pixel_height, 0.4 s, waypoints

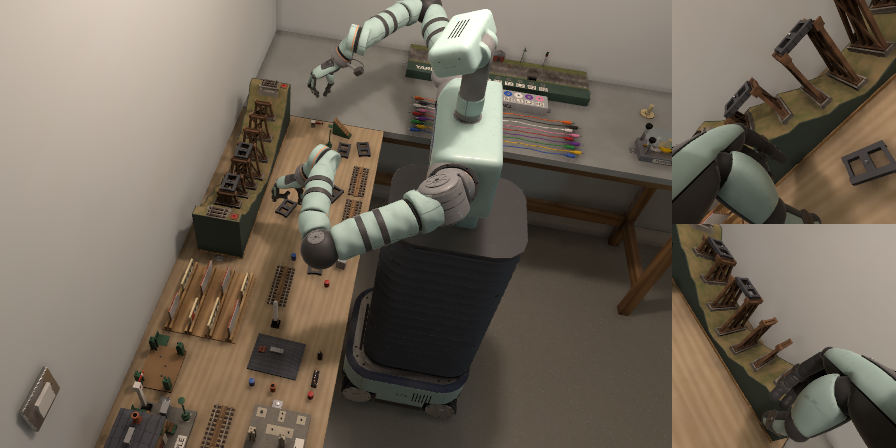R 34 1165 1494, 0 100 -1, -100 0 -8, 10, tips 13 28 105, 18 51 105, 4 51 105. L -51 1281 1158, 0 100 -1, 99 -1 -10, 39, tips 13 -4 105, 13 -75 106, 5 -37 62. Base. Camera 1394, 5 76 64, 100 -7 0

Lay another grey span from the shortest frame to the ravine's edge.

R322093235502501501501t500499500i500500500m500500500 L287202115501500500501t500499500i500500500m500500500 B459569498
